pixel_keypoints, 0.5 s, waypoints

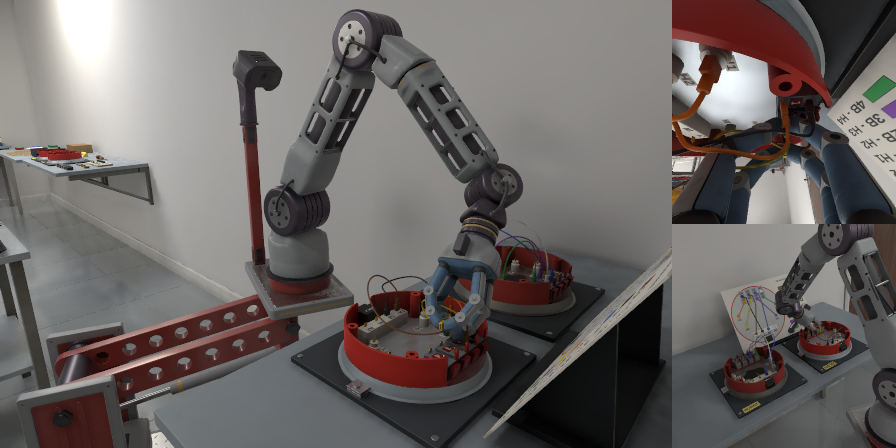R 174 155 678, -39 85 -36, 74 6 -67, 0, tips 18 -7 144, 18 7 147, -18 8 146, -18 -7 146. Base. Camera 414, -2 -96 -27

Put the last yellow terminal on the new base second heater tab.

R634549500605647501617652501t501531479i500453459m500456464r500544463 B500500500
